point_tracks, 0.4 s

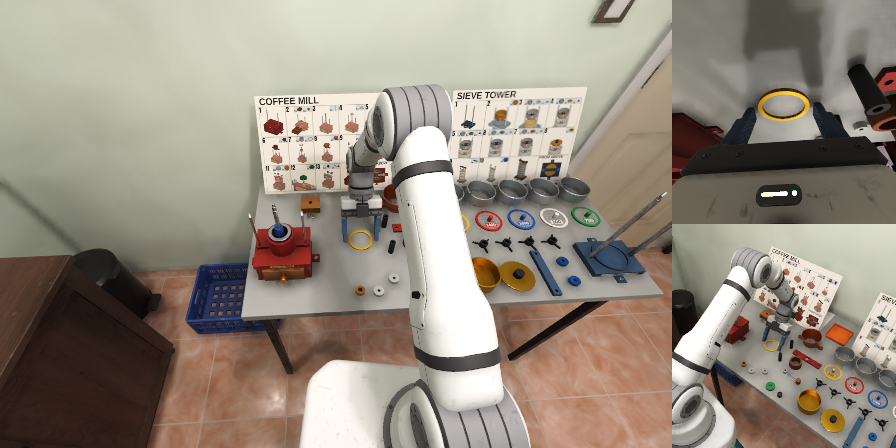R 72 38 890, 2 93 37, 100 -4 4, 80. Base. Camera 731, 0 -63 -78
0: (360.0, 196.5, 0.845)
1: (342.6, 236.8, 0.888)
2: (376.7, 235.4, 0.892)
base: (0.000, 0.000, 0.000)

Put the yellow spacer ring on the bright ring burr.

0: (360.0, 196.6, 0.844)
1: (346.2, 236.8, 0.888)
2: (373.2, 235.7, 0.891)
base: (0.000, 0.000, -0.001)
